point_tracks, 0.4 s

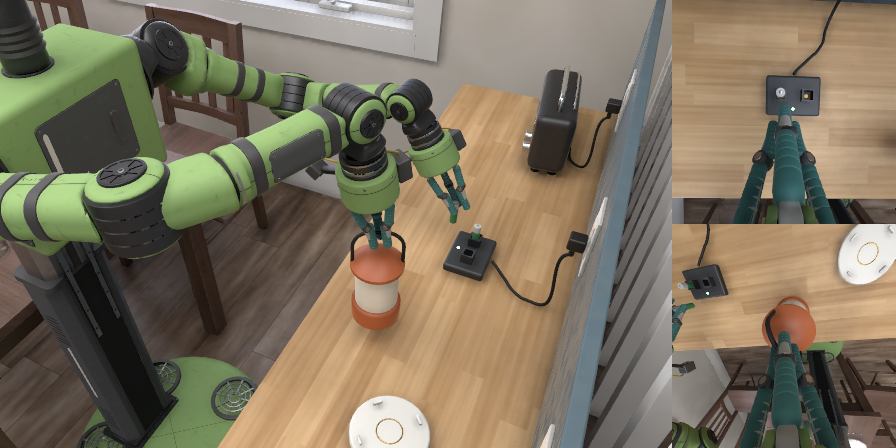R 67 22 856, 20 69 70, -5 72 -70, 10. L 237 -37 1089, 46 79 41, -1 47 -88, 16. Camera 823, -3 -74 -67
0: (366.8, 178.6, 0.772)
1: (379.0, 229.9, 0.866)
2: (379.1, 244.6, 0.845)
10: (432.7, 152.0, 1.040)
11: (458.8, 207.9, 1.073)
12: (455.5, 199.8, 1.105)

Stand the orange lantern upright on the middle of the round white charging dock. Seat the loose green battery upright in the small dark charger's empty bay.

0: (375.8, 231.8, 0.684)
1: (388.1, 285.7, 0.774)
2: (388.4, 297.4, 0.761)
10: (449.9, 175.0, 0.998)
11: (475.9, 230.4, 1.038)
12: (473.6, 225.1, 1.056)
